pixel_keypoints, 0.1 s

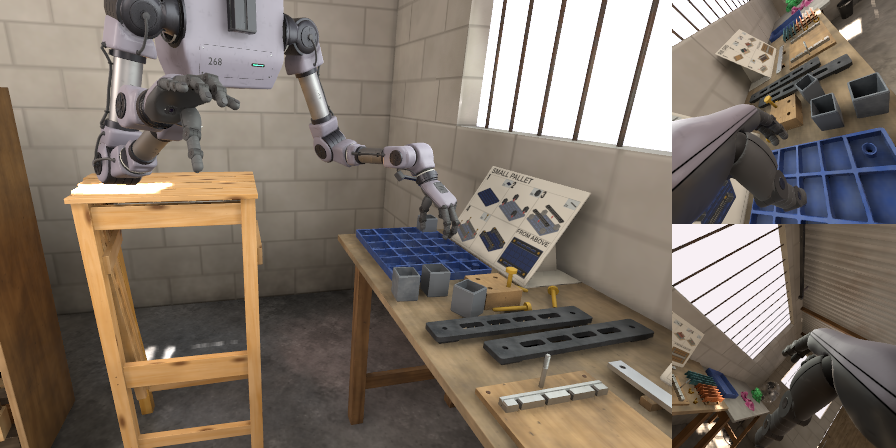R -181 -130 567, 51 74 -43, 53 -67 -52, 96, tips 15 -12 123, 26 105 124, 5 106 125, -16 106 122, -40 102 103. L 285 16 1123, -2 94 34, -61 -28 74, 72, tips 15 -3 124, 24 -91 125, 5 -91 125, -11 -40 66, -27 -38 59. Base. Camera 482, 3 -95 -31

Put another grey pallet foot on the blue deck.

R347293500361410501390316501t500500500i500500500m500500500r500500500l500500500 L603458456587512462609529451t500500500i501500500m500500500r500500500l500500500 B500500500
